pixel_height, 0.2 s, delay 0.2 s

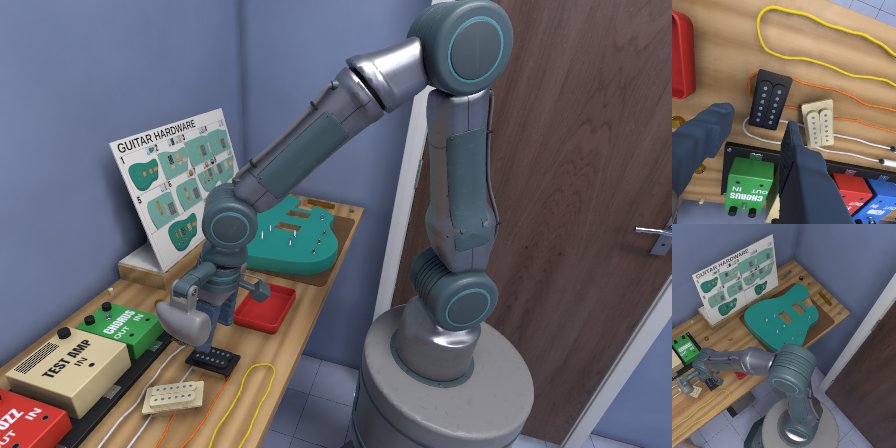R -182 490 455, -22 97 -4, -26 -9 -96, 54. Base. Camera 575, 4 47 88, 100 -9 0

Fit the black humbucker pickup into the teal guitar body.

R203344073500500501500
